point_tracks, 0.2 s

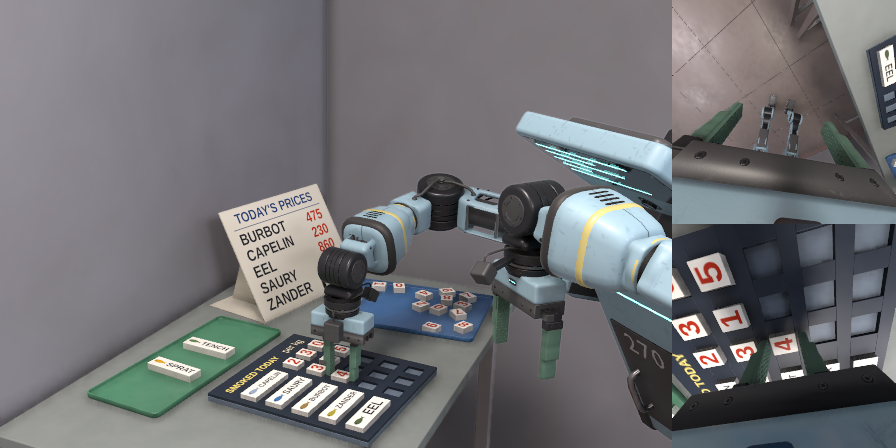R 11 280 1552, 0 96 28, 88 13 -45, 40. L 261 178 1140, 0 96 28, -34 -27 90, 110. Base. Camera 741, 0 -96 -28
0: (341.3, 311.4, 1.519)
1: (327.2, 366.6, 1.566)
2: (355.1, 373.4, 1.539)
10: (527.8, 269.3, 1.106)
11: (497.7, 332.0, 1.199)
12: (548.2, 370.2, 1.081)
base: (0.000, 0.000, 0.000)

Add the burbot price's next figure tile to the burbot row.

0: (343.3, 300.9, 1.517)
1: (328.9, 356.6, 1.564)
2: (357.0, 363.1, 1.537)
